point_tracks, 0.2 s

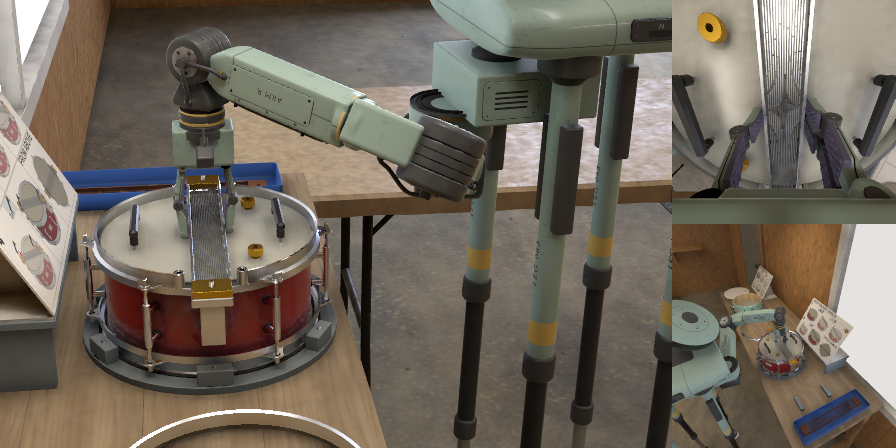R -188 -4 1625, -1 91 41, -99 5 -13, 51. Base. Camera 1658, 1 -91 -41
0: (202.3, 142.1, 1.576)
1: (230.1, 218.8, 1.630)
2: (180.8, 221.1, 1.621)
base: (0.000, 0.000, 0.000)

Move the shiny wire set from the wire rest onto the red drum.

0: (202.4, 142.0, 1.576)
1: (235.4, 218.5, 1.631)
2: (175.5, 221.3, 1.620)
